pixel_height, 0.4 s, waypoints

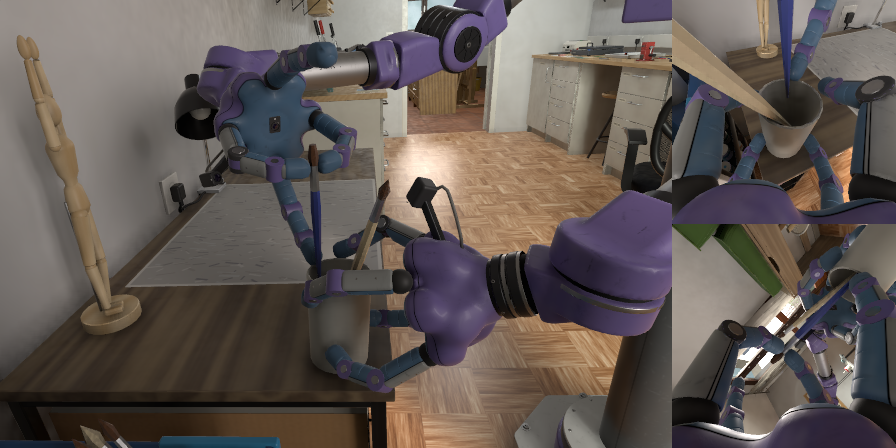R -28 119 425, 47 29 -83, 87 -1 49, 7, tips 0 -13 162, 116 0 177, 0 13 162, -116 0 177. L -9 287 420, -82 37 43, 9 -66 75, 105, tips 0 73 179, 51 0 178, 2 -51 178, -55 2 179. Camera 361, -2 39 92, 100 6 0

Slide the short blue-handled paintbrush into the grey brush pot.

R313186220520500511493t500504497i500500499m499493496r499500499 L342307074500500500497t500500500i498500499m498503499r506498499
